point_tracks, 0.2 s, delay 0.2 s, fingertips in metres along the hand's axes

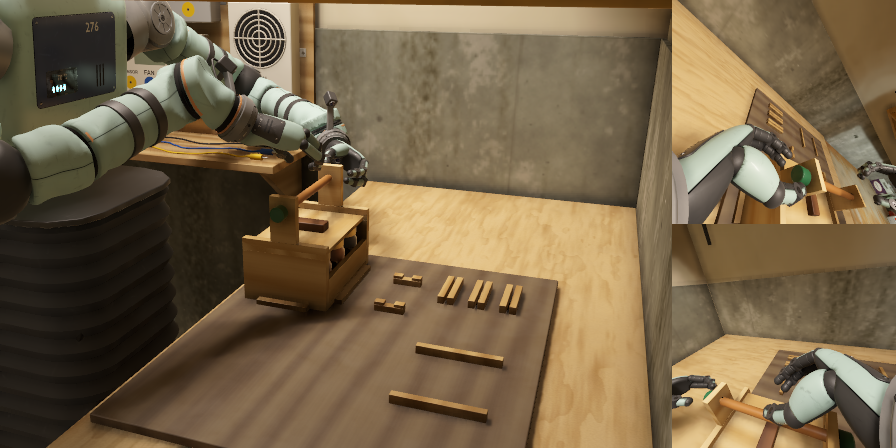R -51 -95 1043, 24 40 89, 93 18 -33, 26, tips 12 20 105, 20 58 106, 6 58 106. L 4 -92 1210, -34 31 -89, -85 -50 16, 32, tips 13 -17 104, 20 -62 105, 5 -62 105. Base. Camera 1272, 0 -94 -33
0: (273.6, 114.2, 0.936)
1: (285.7, 155.6, 1.050)
2: (314.1, 160.2, 1.035)
3 thumb: (0.012, 0.020, 0.105)
4 index: (0.020, 0.058, 0.106)
5 middle: (0.006, 0.058, 0.106)
10: (359.7, 152.9, 1.316)
11: (324.6, 161.0, 1.214)
12: (350.7, 176.1, 1.206)
13 thumb: (0.013, -0.017, 0.104)
14 index: (0.020, -0.062, 0.105)
15 middle: (0.005, -0.062, 0.105)
base: (0.000, 0.000, 0.000)

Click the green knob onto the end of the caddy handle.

0: (259.8, 123.6, 0.901)
1: (280.6, 155.8, 1.017)
2: (301.3, 159.6, 1.006)
3 thumb: (0.012, 0.027, 0.105)
4 index: (0.020, 0.051, 0.106)
5 middle: (0.006, 0.052, 0.106)
10: (359.6, 152.8, 1.316)
11: (326.6, 162.2, 1.213)
12: (348.5, 174.8, 1.206)
13 thumb: (0.013, -0.021, 0.104)
14 index: (0.020, -0.058, 0.105)
15 middle: (0.005, -0.057, 0.105)
